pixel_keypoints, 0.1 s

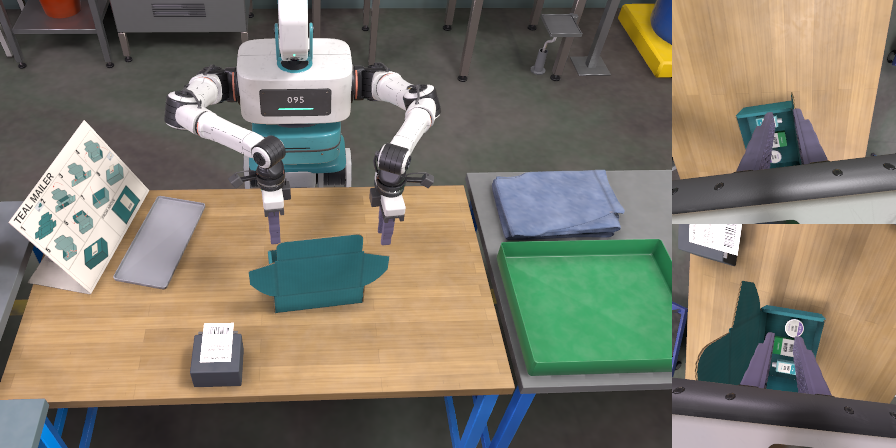R -157 26 1662, -1 74 67, -16 -67 73, 28. L 122 27 1635, -3 66 75, 15 74 -65, 29. Base. Camera 1491, 2 -67 -74

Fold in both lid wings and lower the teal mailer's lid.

R427466478431531477429512478 L545471496544531496540510496 B500500500
